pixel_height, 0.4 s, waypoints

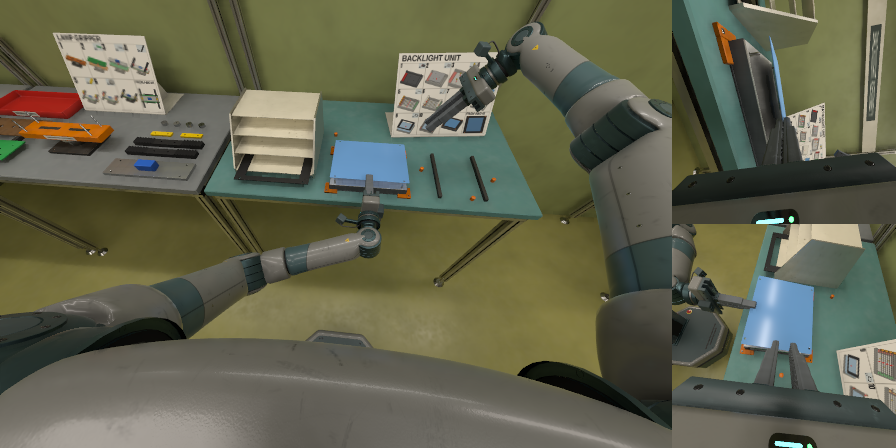R 299 430 650, -59 81 6, 10 0 100, 20. L 114 573 550, 10 6 99, 1 -100 6, 1. Base. Head 6 57. Camera 639, 0 84 54, 100 0 0

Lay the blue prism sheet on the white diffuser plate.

R429123208500500500500 L367180054500499500499 E499499
